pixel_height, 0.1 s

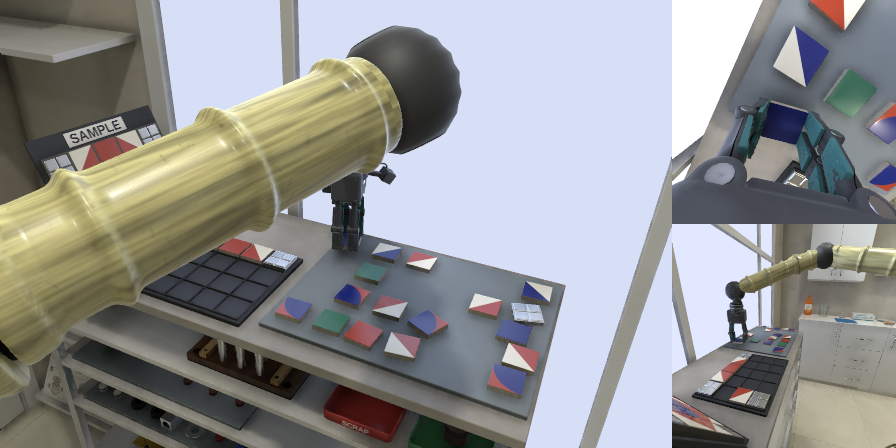R 28 581 976, 0 100 0, -19 0 -98, 48. Camera 630, 0 50 87, 100 -1 0

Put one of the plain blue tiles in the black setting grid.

R322233058500506500494
